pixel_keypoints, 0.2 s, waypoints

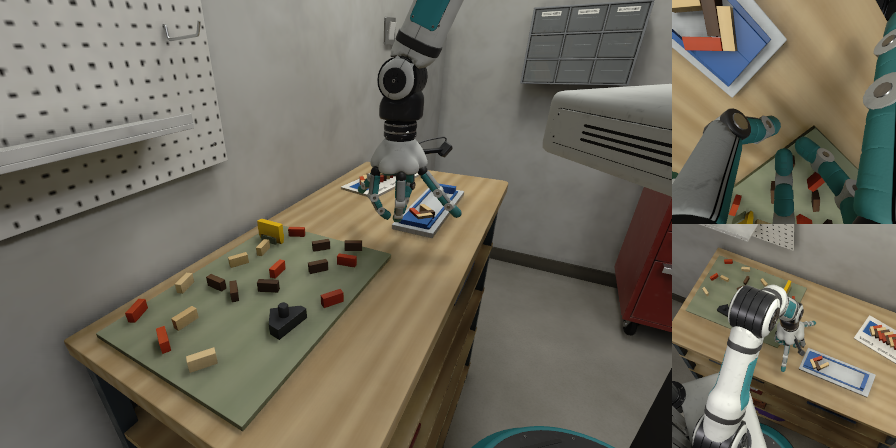R 123 -26 735, 3 89 45, -62 37 -69, 23, tips 0 -19 147, 111 -36 131, 11 16 146, -11 16 147, -110 -36 132. Base. Camera 1207, -3 -89 -45

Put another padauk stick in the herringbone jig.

R547405435548489447540505428t500500500i504499496m500500500r500500500l497499497 B500500500
